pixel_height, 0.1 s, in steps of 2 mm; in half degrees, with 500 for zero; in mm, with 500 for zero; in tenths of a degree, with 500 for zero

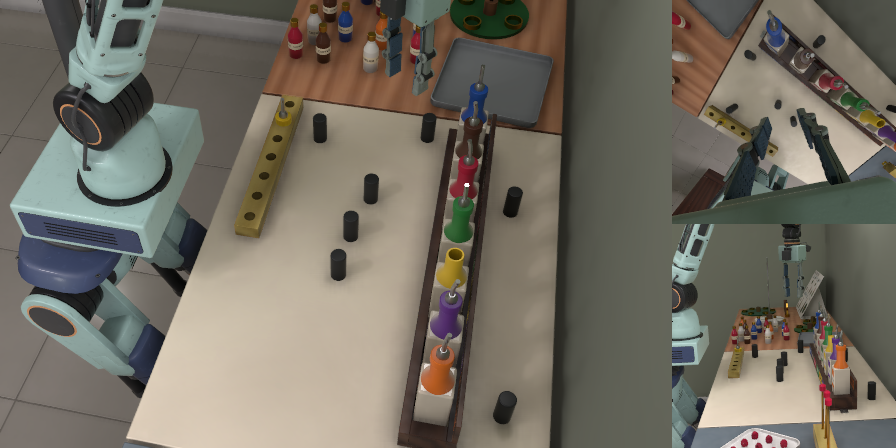R 110 817 975, 0 100 0, 66 0 -75, 48. Base. Camera 1903, 0 77 63, 100 0 0

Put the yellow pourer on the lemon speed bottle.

R381069531501500501500
